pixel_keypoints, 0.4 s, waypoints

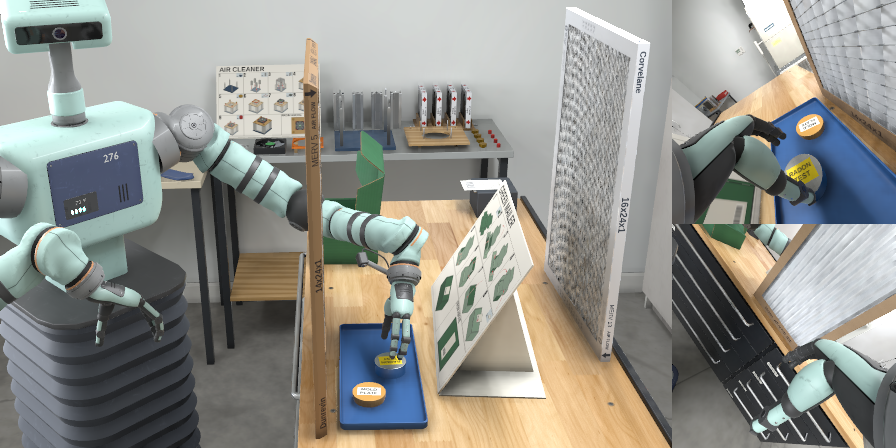R -346 188 1379, 2 92 39, 97 -10 20, 80, tips 13 -7 104, 18 85 105, 3 86 106. L 101 222 1546, -21 95 25, -18 -29 94, 73, tips 13 3 105, 18 -83 106, 3 -82 105. Base. Camera 1821, -2 -92 -39

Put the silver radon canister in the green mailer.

R284570500264672501322660500t500500501i500500500m500500500 L568617512548690509559720513t500500500i500501500m500501500 B500500500
